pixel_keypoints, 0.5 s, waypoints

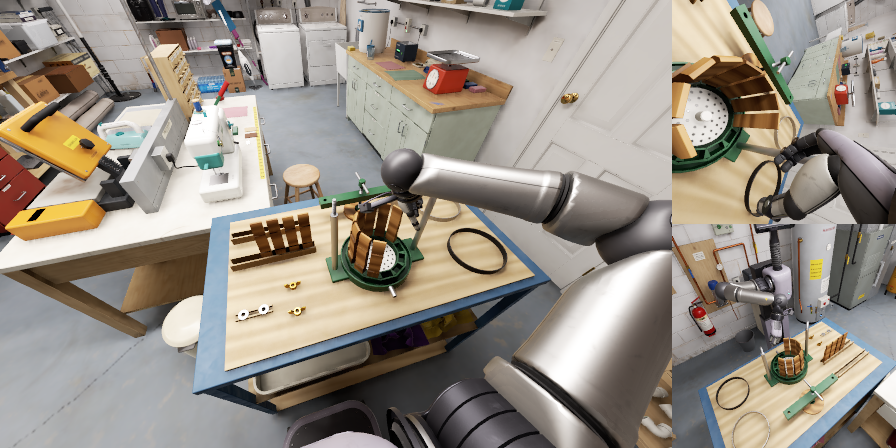R 186 -14 552, 41 75 52, 15 -61 77, 37, tips 8 7 104, 17 56 105, 3 57 105, -8 34 56. Base. Head -16 47. Camera 1499, 0 -68 -73

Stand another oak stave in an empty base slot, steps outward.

R494399552515470563512449567t500500500i500500500m500500500r500501500 B500500500
